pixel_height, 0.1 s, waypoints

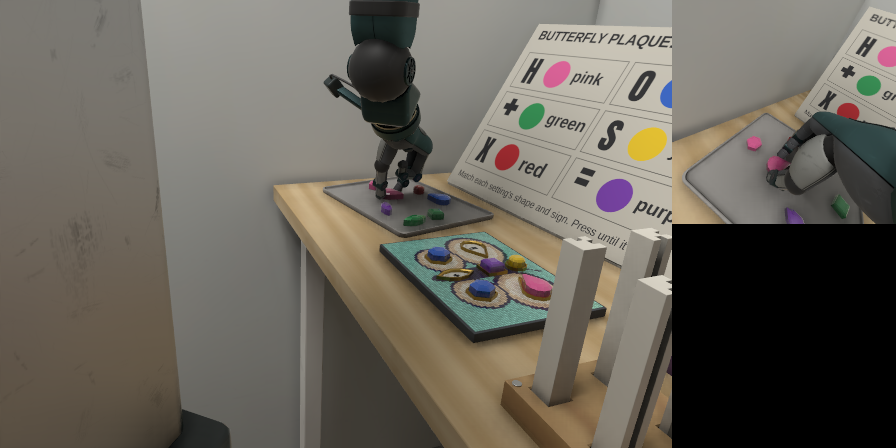R 93 242 767, -21 94 27, 79 0 61, 11, tips 15 27 124, 15 63 126, 7 44 69. Base. Camera 262, 1 37 93, 100 -3 0

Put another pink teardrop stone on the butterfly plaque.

R390188019519521512489t501504499i501496498m500500500 B500500500
